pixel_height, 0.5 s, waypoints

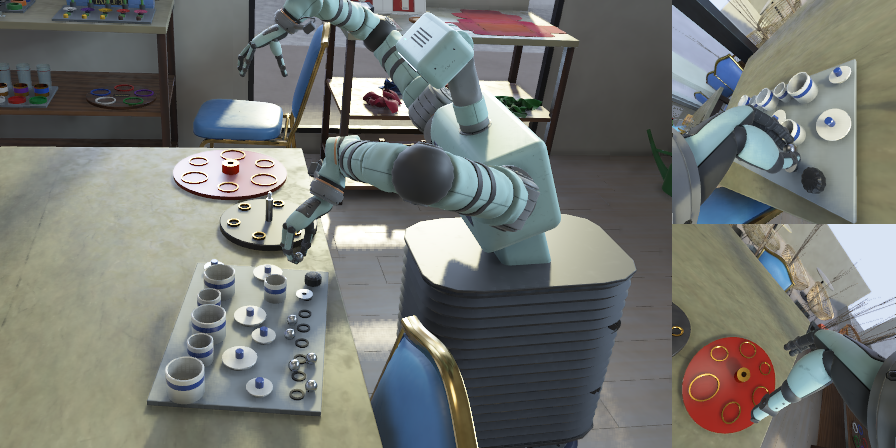R -138 492 1636, 0 100 0, -99 0 -16, 81, tips 13 -10 103, 18 89 104, 3 90 105. L -24 683 1133, 1 100 0, 70 0 72, 13, tips 13 -26 104, 18 -52 105, 3 -52 106. Base. Camera 765, 3 48 88, 100 -7 0

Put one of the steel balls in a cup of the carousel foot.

R263071273 L276218095501539500487t501490497i499506498m500505498 B500500500
